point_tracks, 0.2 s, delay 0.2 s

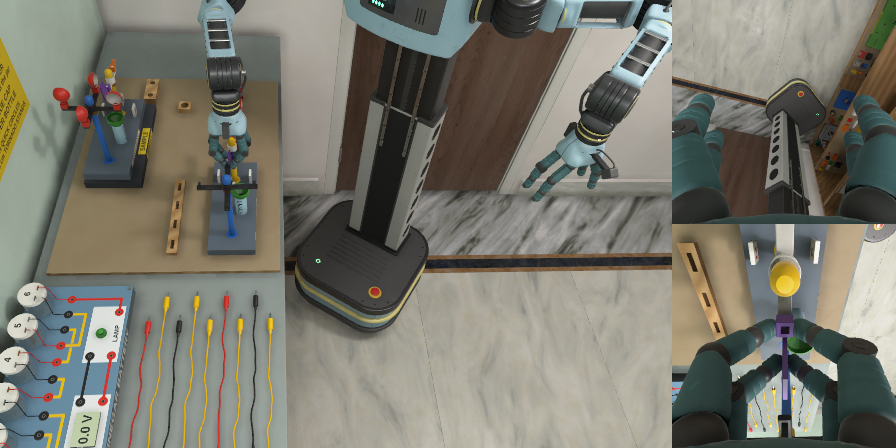R -248 -153 1313, -7 72 69, 99 0 10, 8, tips 18 -11 131, 19 13 131, -19 8 131, -19 -7 131. L 459 -84 1146, -9 60 79, -94 21 -26, 112, tips 19 66 131, 19 -66 131, -19 -66 131, -19 66 131. Base. Camera 1139, 8 -61 -79
0: (225.8, 113.8, 1.231)
1: (222.8, 157.7, 1.312)
2: (235.0, 157.9, 1.315)
3: (0.018, -0.011, 0.131)
4: (0.019, 0.013, 0.131)
5: (-0.019, 0.008, 0.131)
6: (-0.019, -0.007, 0.131)
10: (585.6, 139.7, 1.051)
11: (532.2, 188.3, 1.128)
12: (586.2, 176.1, 1.163)
13: (0.019, 0.066, 0.131)
14: (0.019, -0.066, 0.131)
15: (-0.019, -0.066, 0.131)
16: (-0.019, 0.066, 0.131)
base: (0.000, 0.000, 0.000)

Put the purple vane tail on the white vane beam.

0: (226.1, 116.8, 1.238)
1: (224.9, 160.3, 1.319)
2: (233.5, 160.4, 1.321)
3: (0.018, -0.002, 0.126)
4: (0.019, -0.003, 0.123)
5: (-0.019, -0.008, 0.122)
6: (-0.019, 0.010, 0.122)
10: (585.6, 139.7, 1.051)
11: (532.3, 188.3, 1.128)
12: (586.2, 176.1, 1.163)
